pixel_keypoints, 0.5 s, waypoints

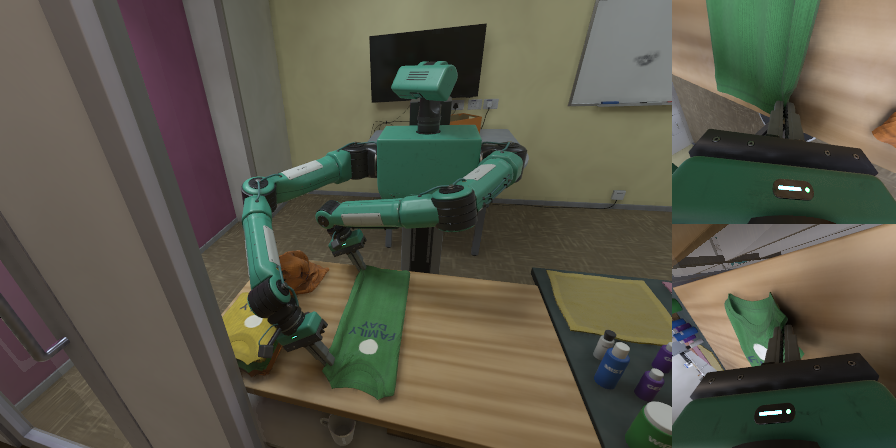R -20 319 740, 61 76 22, -74 45 51, 4. L 83 140 1044, 49 82 30, -82 32 47, 5. Base. Camera 1458, -7 -88 -48

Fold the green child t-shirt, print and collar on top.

R459648498494700501489702496 L507518499520564502529560497 B500500500
